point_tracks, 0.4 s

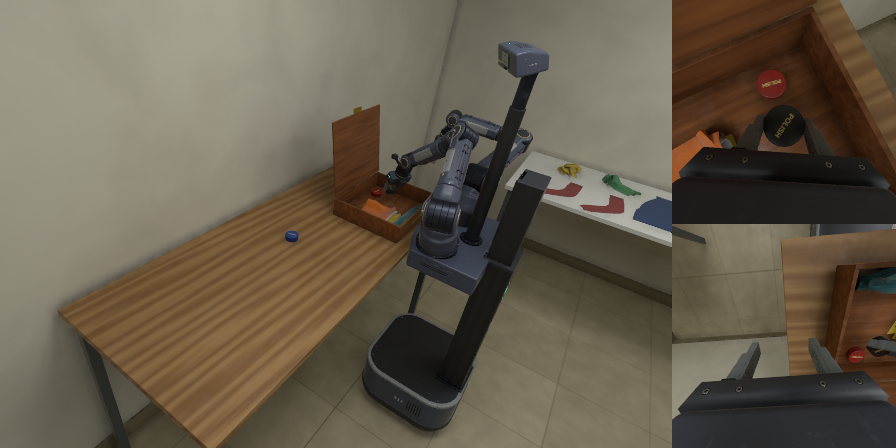R 514 -334 2068, -23 77 60, -55 41 -73, 69. L 269 -175 1992, -29 49 82, 91 -14 40, 54. Base. Camera 1006, 11 -83 -55
0: (444.8, 136.6, 1.995)
1: (438.9, 155.1, 2.100)
2: (432.4, 160.2, 2.035)
10: (399.9, 173.0, 1.893)
11: (396.1, 186.6, 2.007)
12: (383.2, 188.2, 1.977)
base: (0.000, 0.000, 0.000)

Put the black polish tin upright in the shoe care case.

0: (444.8, 136.7, 1.995)
1: (438.9, 155.2, 2.100)
2: (432.3, 160.3, 2.035)
10: (398.1, 178.8, 1.916)
11: (394.1, 191.9, 2.029)
12: (382.1, 193.5, 2.002)
